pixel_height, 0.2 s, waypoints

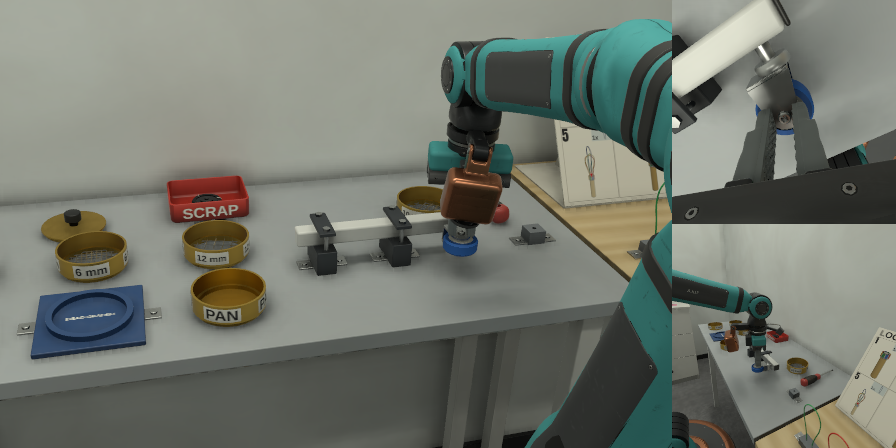R 193 497 964, 0 100 0, 100 0 -6, 15. Camera 576, 1 46 89, 100 -2 0

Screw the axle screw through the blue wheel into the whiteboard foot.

R461225078500499500485
